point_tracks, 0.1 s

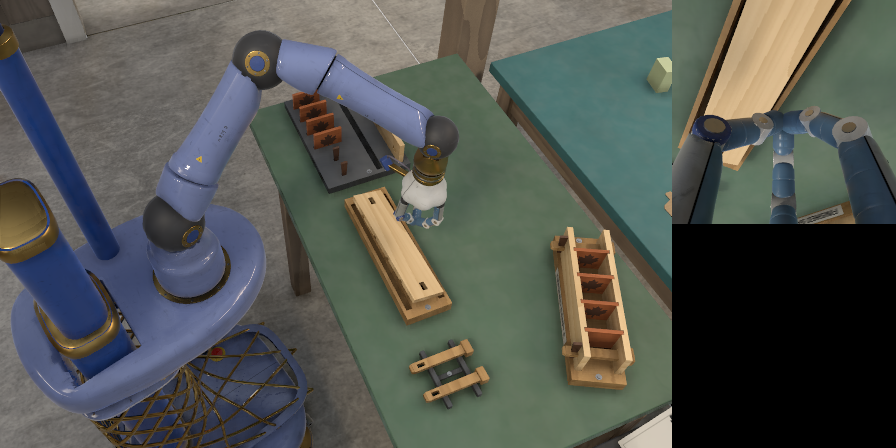R 165 -9 1302, -4 56 83, 92 -31 25, 0, tips 0 -7 142, 5 3 141, -5 3 141. Base. Camera 1153, -1 -59 -81
0: (424.5, 182.9, 1.203)
1: (411.2, 220.0, 1.300)
2: (419.8, 217.1, 1.305)
3: (0.000, -0.007, 0.142)
4: (0.005, 0.003, 0.141)
5: (-0.005, 0.003, 0.141)
base: (0.000, 0.000, 0.000)

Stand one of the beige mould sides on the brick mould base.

0: (424.4, 182.5, 1.203)
1: (411.2, 219.8, 1.299)
2: (419.8, 216.8, 1.304)
3: (0.000, -0.010, 0.145)
4: (0.007, 0.004, 0.145)
5: (-0.007, 0.004, 0.145)
